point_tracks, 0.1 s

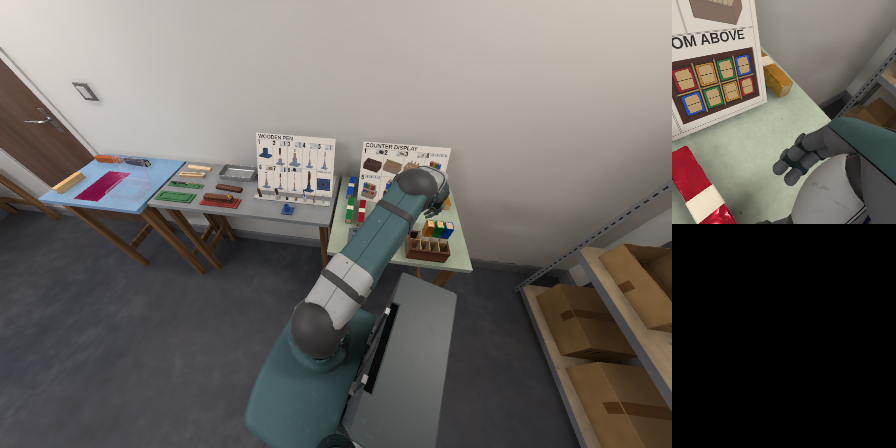R 388 -41 1016, -34 43 83, 92 -4 40, 47, tips 15 16 124, 24 78 125, 6 78 125. Base. Head -64 50. Camera 855, 0 -64 -77
0: (440.1, 200.3, 0.916)
1: (414.9, 214.2, 1.002)
2: (426.3, 213.9, 1.029)
3: (0.015, 0.016, 0.124)
4: (0.024, 0.078, 0.125)
5: (0.006, 0.078, 0.125)
base: (0.000, 0.000, 0.000)
head: (-1.117, 0.874)

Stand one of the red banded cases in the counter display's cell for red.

base: (0.055, -0.002, -0.066)
